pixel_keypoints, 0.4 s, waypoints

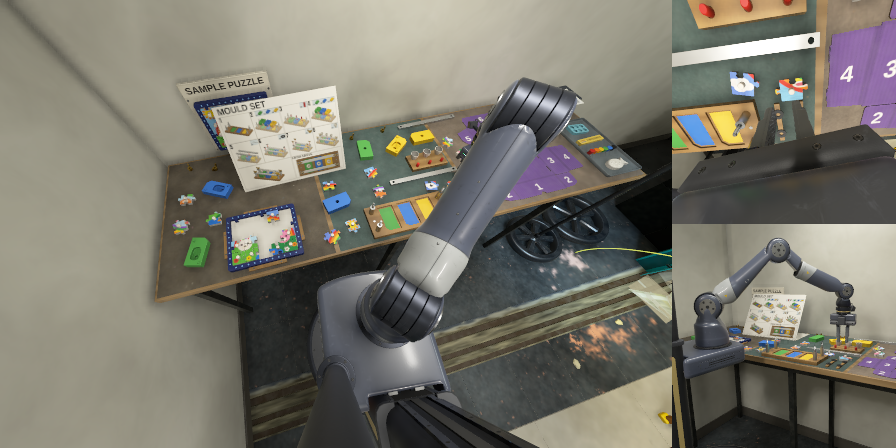R 462 -191 820, -1 48 88, 91 -37 21, 25. Base. Camera 733, 0 -47 -89

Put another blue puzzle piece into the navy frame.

R637396546615434541625428540
